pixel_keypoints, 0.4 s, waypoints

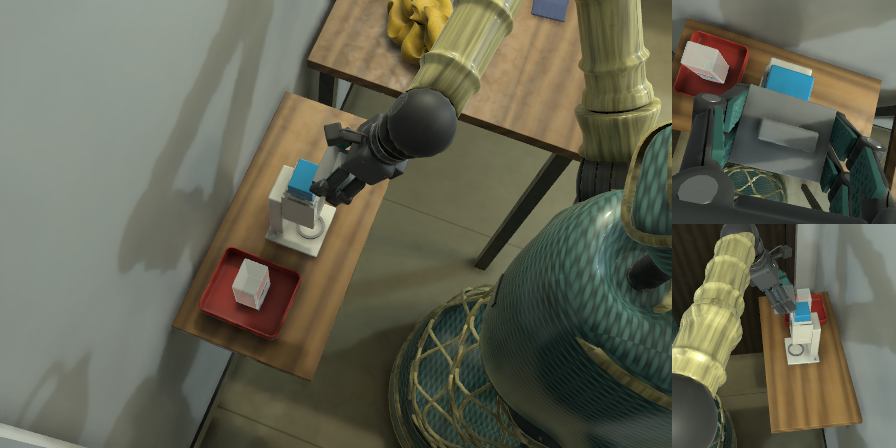R 1 -81 1047, -47 20 86, 35 -85 39, 70. Camera 1193, 5 -39 -92

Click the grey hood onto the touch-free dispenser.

R518374511469438509487381505
